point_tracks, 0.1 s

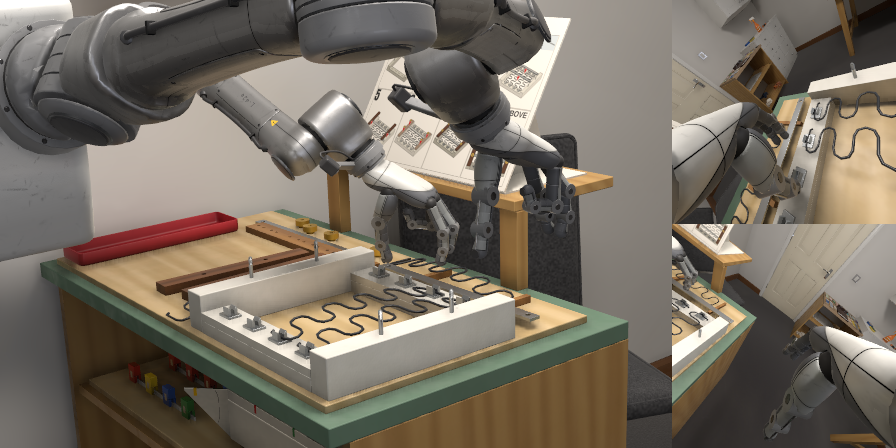R 203 12 1265, 5 96 26, 82 -19 54, 104, tips 9 -10 133, 26 112 135, 7 113 135, -11 43 72. L 116 45 1683, 8 95 31, -98 3 19, 65, tips 12 -10 134, 26 -91 136, 7 -91 136, -11 -44 71. Base. Camera 592, -5 -96 -26
0: (514.0, 129.0, 1.233)
1: (473.6, 244.7, 1.231)
2: (553.7, 223.2, 1.299)
3: (0.009, -0.010, 0.133)
4: (0.026, 0.112, 0.135)
5: (0.007, 0.113, 0.135)
6: (-0.011, 0.043, 0.072)
10: (407.4, 176.4, 1.646)
11: (384.5, 253.7, 1.691)
12: (440.7, 252.5, 1.675)
13: (0.012, -0.010, 0.134)
14: (0.026, -0.091, 0.136)
15: (0.007, -0.091, 0.136)
16: (-0.011, -0.044, 0.071)
base: (0.000, 0.000, 0.000)

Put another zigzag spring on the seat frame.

0: (514.3, 129.2, 1.233)
1: (474.0, 245.0, 1.231)
2: (554.0, 223.4, 1.298)
10: (410.9, 175.8, 1.672)
11: (390.0, 250.5, 1.724)
12: (443.9, 251.8, 1.695)
14: (0.026, -0.092, 0.136)
